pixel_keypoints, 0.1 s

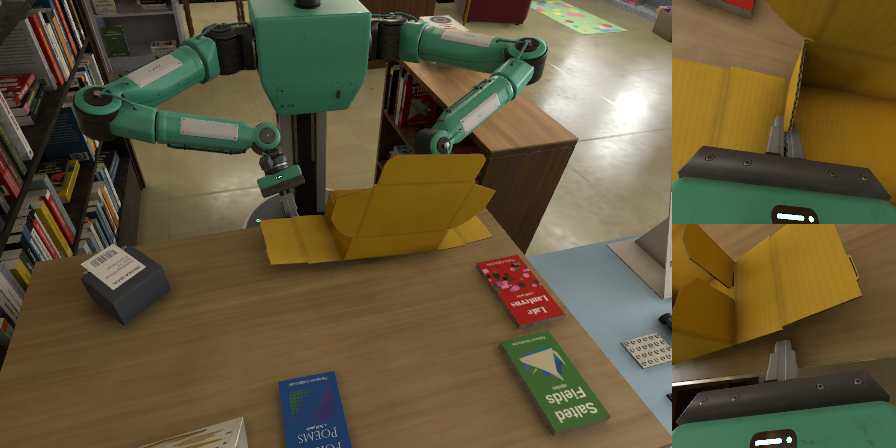R -104 -17 1086, 35 93 6, -93 36 -6, 0. L 227 9 1084, -2 97 25, -94 6 -33, 2. Base. Camera 750, 3 -74 -67

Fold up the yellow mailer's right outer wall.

R443432483 L592435502585505502591504500 B500500500
